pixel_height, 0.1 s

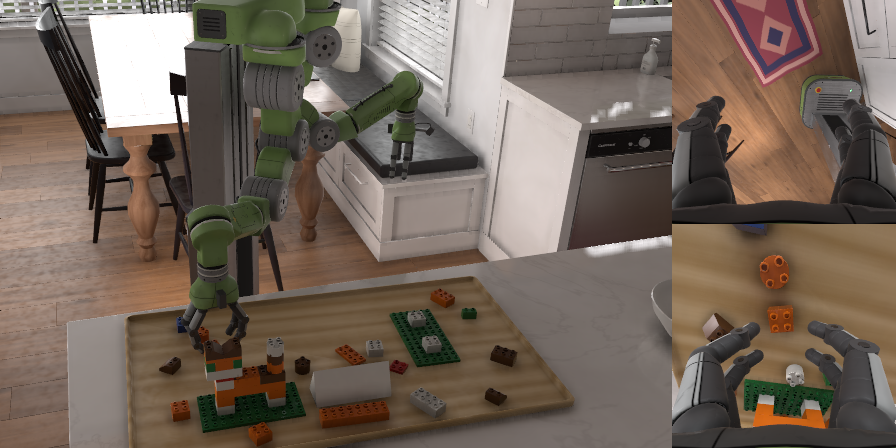R -214 926 1277, 0 100 -1, 89 0 46, 53, tips 18 -34 147, 18 35 147, -18 34 147, -18 -34 146. L 231 909 2174, 0 100 0, -20 0 -98, 126, tips 18 74 147, 18 -74 147, -18 -74 147, -18 74 147. Base. Camera 982, 1 46 89, 100 -3 0

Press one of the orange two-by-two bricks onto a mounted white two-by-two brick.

R215342044500496500487t500509500i500492500m500492500r500508500 L400165073500500500500
